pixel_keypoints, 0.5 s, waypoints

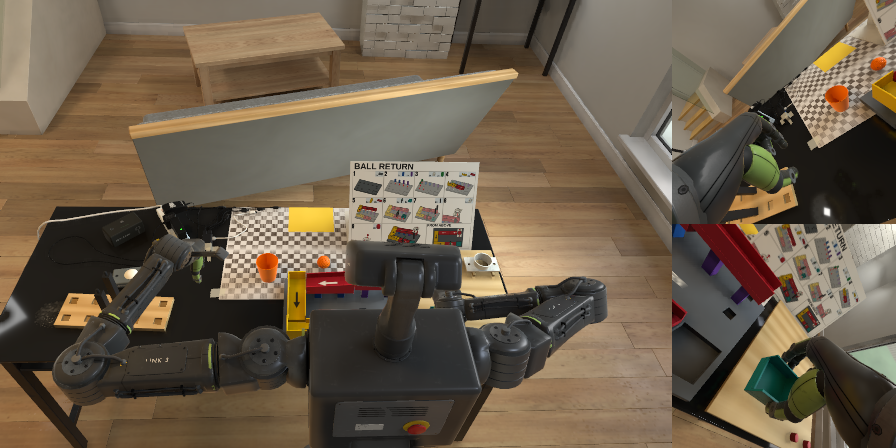R 300 255 1390, 23 64 74, -4 -75 66, 53, tips 15 8 125, 24 76 126, 6 76 125, -10 42 56, -22 41 51. L -354 123 1287, -5 70 72, 4 72 -69, 19, tips 15 -23 124, 15 -70 125, 7 -43 74, -10 -40 66, -22 -39 59. Base. Camera 1247, 5 -70 -71

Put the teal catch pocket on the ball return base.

R563613486568659492567631485t501517499i499490499m500493498r500502499l500500500 L357523501363576503364562498t500500499i500500501m500500500r500500500l500500500 B500500500
